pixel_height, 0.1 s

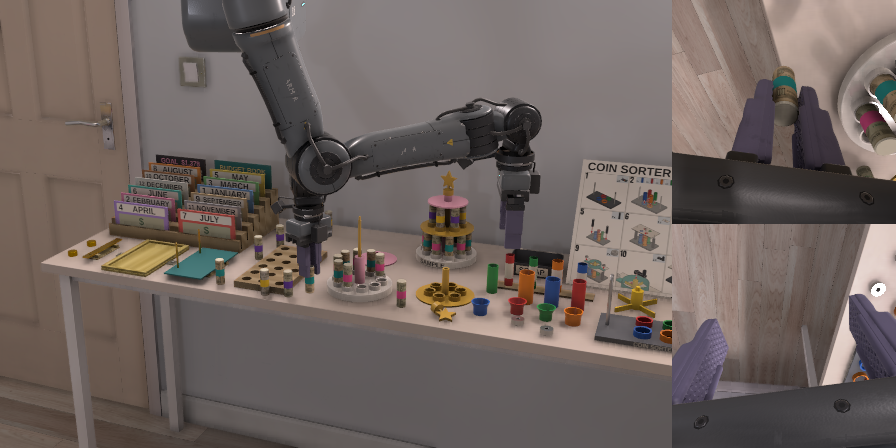R 315 538 1516, 0 100 0, 9 0 100, 94. L -64 735 1831, 0 100 0, 74 0 68, 19. Base. Camera 824, 0 32 95, 100 1 0

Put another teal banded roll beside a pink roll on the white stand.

R509231287 L310264099500519501498
